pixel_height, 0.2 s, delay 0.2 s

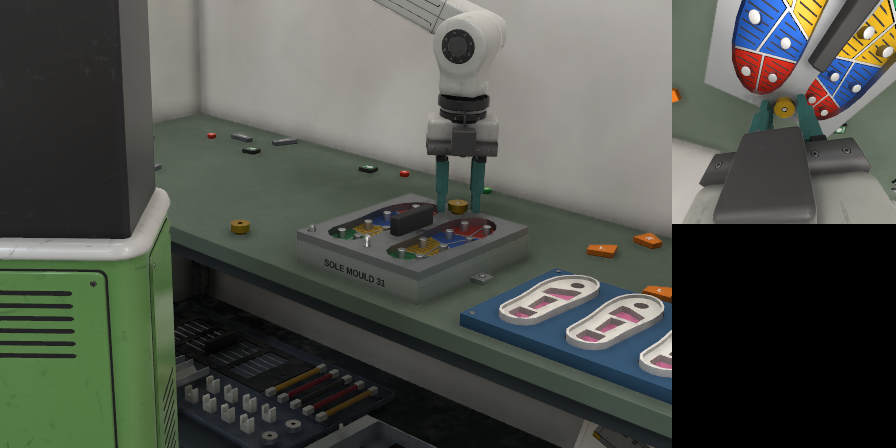R 178 472 1446, 0 100 0, -100 0 5, 36. Base. Camera 531, 0 33 94, 100 -1 0

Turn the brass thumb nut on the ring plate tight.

R457200060500389500500 B500500500
